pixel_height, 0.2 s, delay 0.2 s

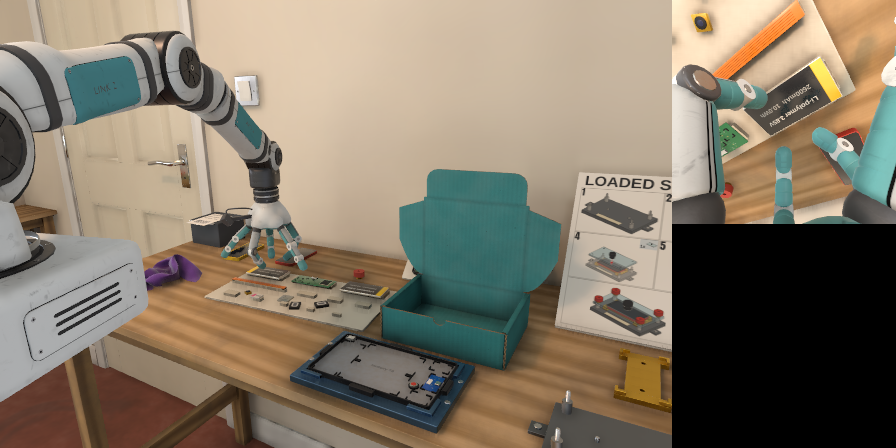R -171 396 1095, 0 100 0, 47 0 88, 58, tips 0 -37 139, 113 -36 129, 22 30 139, -22 30 139, -112 -36 129. Base. Camera 442, -1 27 96, 100 4 0

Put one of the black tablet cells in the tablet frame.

R270263038501500500499t500500499i500500500m500500500r500500500l500500500 B500500500
